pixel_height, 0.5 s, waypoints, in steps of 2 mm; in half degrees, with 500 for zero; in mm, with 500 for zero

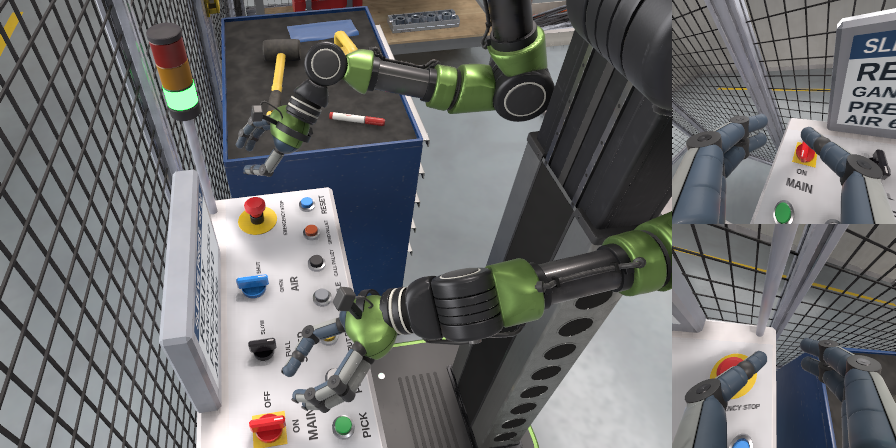R -179 659 769, -74 66 12, -17 -36 92, 36, tips 0 -27 145, 12 26 146, -12 26 146. L -54 633 294, -78 39 -49, -41 28 87, 36, tips 0 27 146, 12 -26 146, -12 -26 146. Camera 1734, -1 75 67, 100 1 0

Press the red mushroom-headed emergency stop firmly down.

R258178531462517508501t500499500i500501500m500501500 L295392526536490492501t500500500i500499500m500499500
